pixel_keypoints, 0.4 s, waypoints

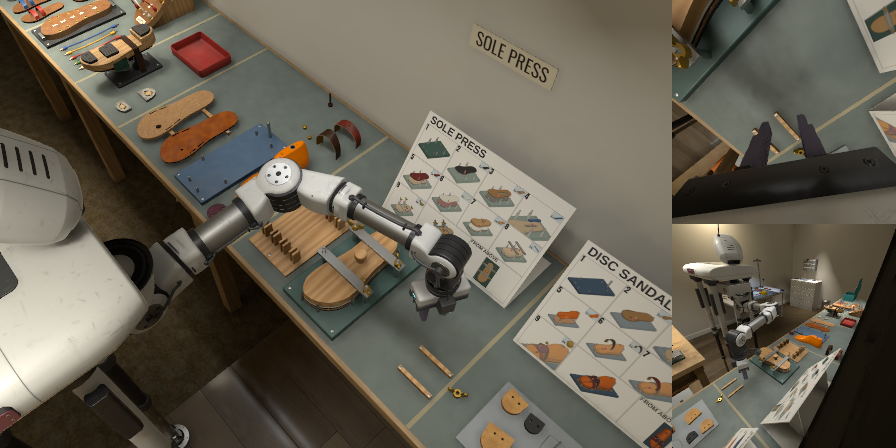R 211 190 1197, 1 59 81, 96 -23 15, 36. Base. Camera 2043, -1 -59 -80

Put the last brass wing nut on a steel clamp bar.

R623655476606705471622679484 B500500500
